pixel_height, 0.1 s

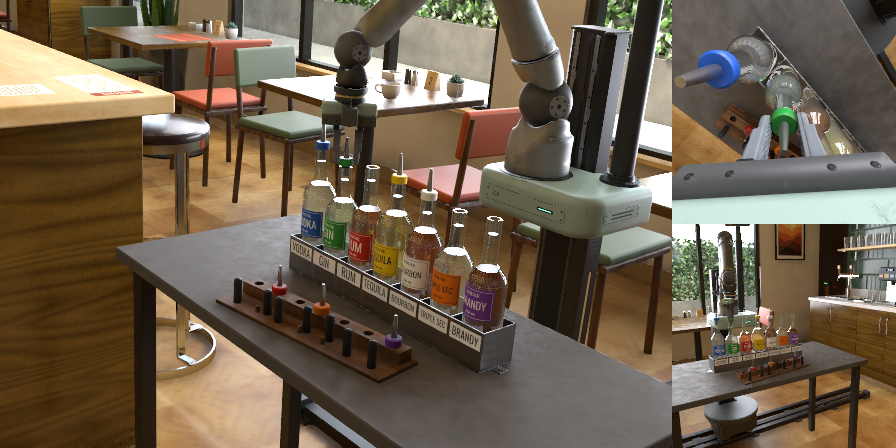R 51 467 1803, 0 100 0, 100 0 1, 29. Base. Camera 749, 2 32 95, 100 -6 0

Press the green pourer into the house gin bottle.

R345162272500500500471 B500500500
